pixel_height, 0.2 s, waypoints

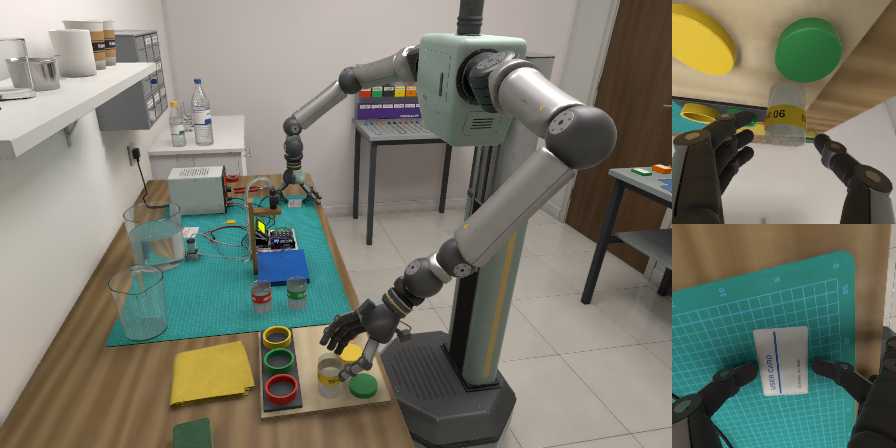R -162 704 1712, 0 100 0, 100 0 5, 55, tips 0 -37 133, 23 103 129, 0 36 135, -23 98 133. L 13 622 697, -69 70 -18, 26 1 -96, 67, tips 0 43 145, 23 -42 147, 0 -42 147, -23 -42 146. Base. Camera 710, 0 42 91, 100 -1 0

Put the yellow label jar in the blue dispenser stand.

R295203000500499499493t500504496i500500500m500494496r500505495 L334365069499500500492t500495500i500505500m500505500r500505500 B500500500
